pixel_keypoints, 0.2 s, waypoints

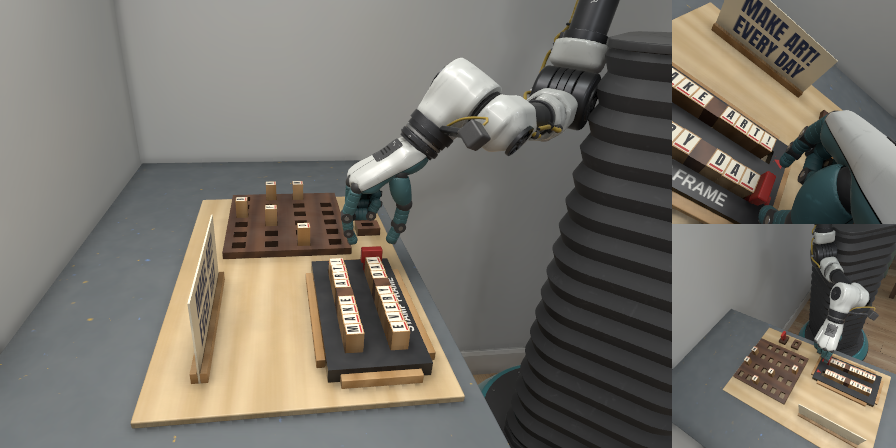R 51 16 653, -5 90 44, -99 1 -13, 25, tips 15 19 124, 15 75 125, 7 44 74, -9 40 66, -22 40 59. Base. Camera 387, 3 -89 -45

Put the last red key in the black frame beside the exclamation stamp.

R540378528t500500500i500500500m500500500r500500500l501499501 B500500500
